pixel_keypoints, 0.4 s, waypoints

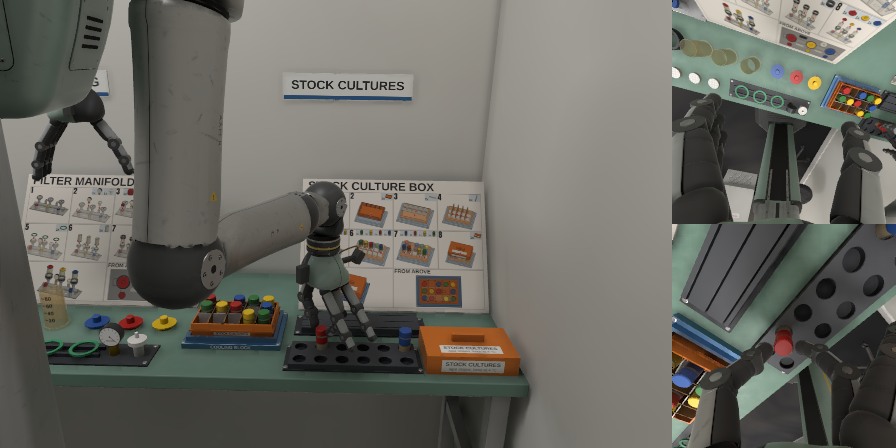R -26 186 918, -2 95 32, 69 24 -68, 24, tips 0 -22 145, 23 103 129, 0 20 147, -23 99 132. L -466 -105 915, -1 95 31, 98 -5 19, 126, tips 0 76 145, 23 -74 147, 0 -74 147, -23 -74 147. Base. Camera 529, 1 -95 -32

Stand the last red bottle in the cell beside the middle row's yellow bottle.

R486561501479644499493655503t500500500i500500500m500498500r500503497 L240316500292413500208416500 B500500500
